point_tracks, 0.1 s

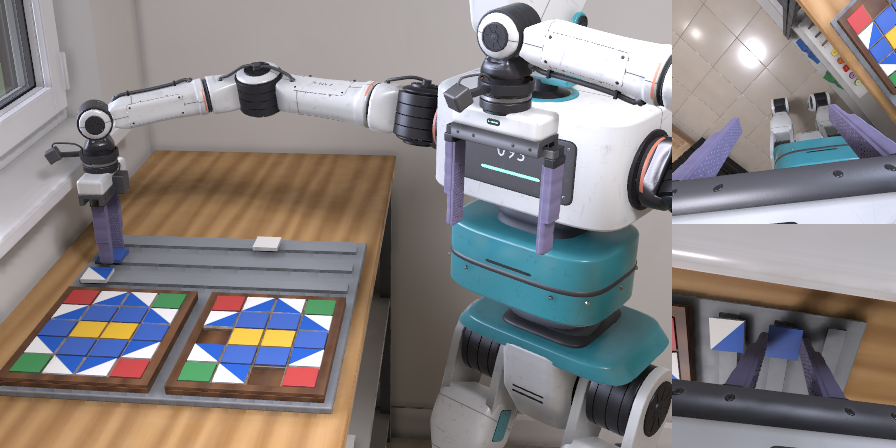R -425 50 1742, 2 91 41, 12 -41 90, 47. L 212 5 1202, 2 91 41, -73 -27 63, 128. Base. Camera 787, -2 -91 -41
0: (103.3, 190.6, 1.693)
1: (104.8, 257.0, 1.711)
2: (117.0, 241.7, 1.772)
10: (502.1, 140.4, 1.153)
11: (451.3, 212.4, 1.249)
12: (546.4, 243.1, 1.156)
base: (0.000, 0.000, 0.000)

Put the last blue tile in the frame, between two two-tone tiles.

0: (103.1, 188.4, 1.690)
1: (105.1, 254.3, 1.710)
2: (116.4, 240.2, 1.767)
